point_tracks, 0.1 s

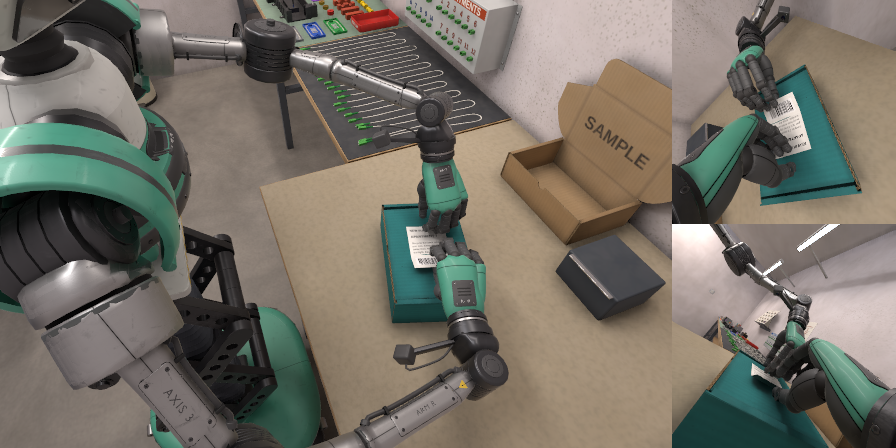R 184 68 713, 2 -21 98, -4 -98 -21, 16, tips 14 30 125, 21 61 125, 5 62 125, -12 58 121, -28 59 109. L 182 -9 789, -1 51 86, -27 -83 49, 15, tips 15 -31 125, 21 -60 125, 3 -62 125, -13 -62 122, -27 -64 109. Base. Camera 693, -4 -65 -76
0: (455.0, 284.3, 0.595)
1: (436.2, 269.7, 0.716)
2: (436.6, 250.6, 0.709)
3: (0.014, 0.030, 0.125)
4: (0.021, 0.061, 0.125)
5: (0.005, 0.062, 0.125)
6: (-0.012, 0.058, 0.121)
7: (-0.028, 0.059, 0.109)
10: (439.6, 183.3, 0.685)
11: (422.3, 211.6, 0.797)
12: (428.9, 226.0, 0.780)
13: (0.015, -0.031, 0.125)
14: (0.021, -0.060, 0.125)
15: (0.003, -0.062, 0.125)
16: (-0.013, -0.062, 0.122)
17: (-0.027, -0.064, 0.109)
base: (0.000, 0.000, 0.000)

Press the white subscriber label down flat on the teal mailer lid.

0: (455.4, 284.6, 0.595)
1: (436.4, 272.3, 0.717)
2: (436.9, 248.7, 0.707)
3: (0.015, 0.025, 0.124)
4: (0.021, 0.065, 0.126)
5: (0.005, 0.064, 0.125)
6: (-0.012, 0.065, 0.121)
7: (-0.027, 0.066, 0.109)
10: (439.3, 184.0, 0.688)
11: (421.9, 211.6, 0.801)
12: (428.7, 226.6, 0.783)
14: (0.021, -0.063, 0.126)
15: (0.003, -0.063, 0.125)
17: (-0.027, -0.065, 0.109)
